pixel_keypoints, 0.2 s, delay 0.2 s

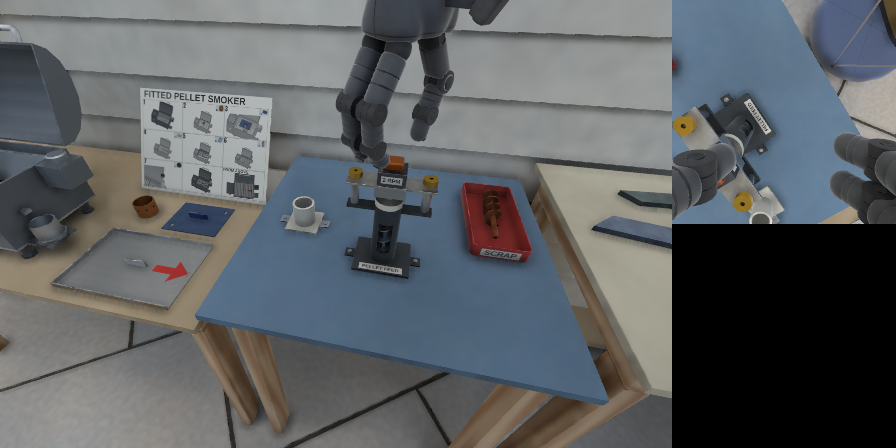R 76 -109 391, 0 76 65, -75 43 -50, 69, tips 0 -47 177, 15 45 178, -15 45 178. Base. Camera 507, 0 -76 -65

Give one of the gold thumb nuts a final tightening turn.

done
